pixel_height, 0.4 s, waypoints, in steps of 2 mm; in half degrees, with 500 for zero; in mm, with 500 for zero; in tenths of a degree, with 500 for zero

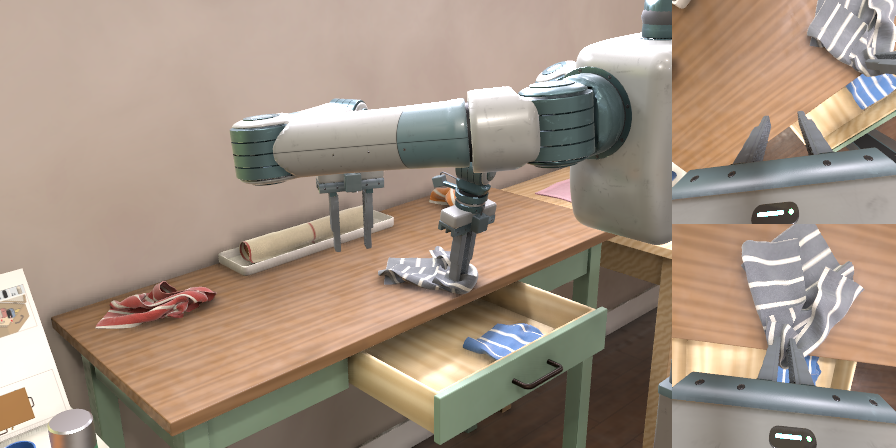R 242 720 1622, -11 98 14, 78 0 63, 15. L 9 594 1506, 1 100 0, 99 -1 16, 51. Base. Camera 1622, -1 34 94, 100 4 0

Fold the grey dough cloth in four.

R458271452500500500522 L352242514 B500500500
